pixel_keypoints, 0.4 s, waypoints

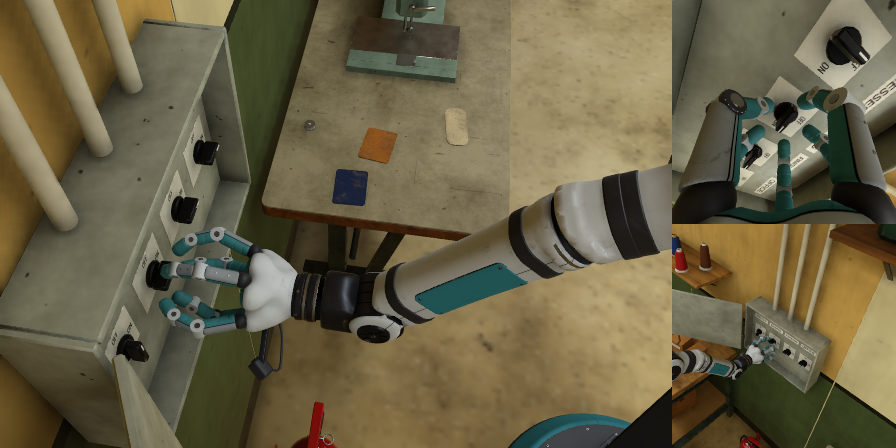R -197 69 830, -99 -13 9, 5 -80 -60, 51, tips 0 -33 146, 36 -12 146, 19 27 146, -21 28 146, -32 -10 146. Camera 2004, 0 -58 -82

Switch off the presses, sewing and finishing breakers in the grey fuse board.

R426597501336604495332549508t500507500i494502500m496495500r504495500l506502500
